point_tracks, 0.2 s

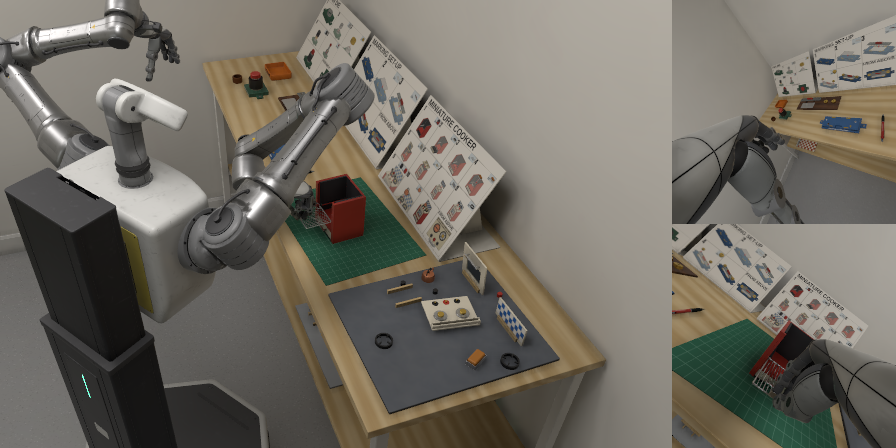R -97 -26 1717, 13 71 69, 88 -40 24, 0, tips 17 43 134, 25 58 135, 7 58 135, -11 47 60. L -469 -424 1727, -3 78 63, -30 59 -75, 104, tips 9 10 133, 25 -112 135, 6 -113 135, -11 -113 131. Base. Camera 1148, 3 -78 -63
0: (291.1, 179.7, 1.633)
1: (295.6, 214.8, 1.714)
2: (302.3, 211.9, 1.719)
3: (0.017, 0.043, 0.134)
4: (0.025, 0.058, 0.135)
5: (0.007, 0.058, 0.135)
6: (-0.011, 0.047, 0.060)
10: (155.6, 23.5, 1.652)
11: (150.3, 76.2, 1.681)
12: (173.4, 57.5, 1.773)
13: (0.009, 0.010, 0.133)
14: (0.025, -0.112, 0.135)
15: (0.006, -0.113, 0.135)
16: (-0.011, -0.113, 0.131)
base: (0.000, 0.000, 0.000)

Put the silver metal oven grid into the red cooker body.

0: (295.6, 178.9, 1.638)
1: (300.0, 213.9, 1.718)
2: (306.7, 211.0, 1.723)
3: (0.017, 0.058, 0.128)
4: (0.024, 0.049, 0.131)
5: (0.006, 0.052, 0.131)
10: (155.6, 23.6, 1.652)
11: (150.3, 76.3, 1.681)
12: (173.4, 57.6, 1.773)
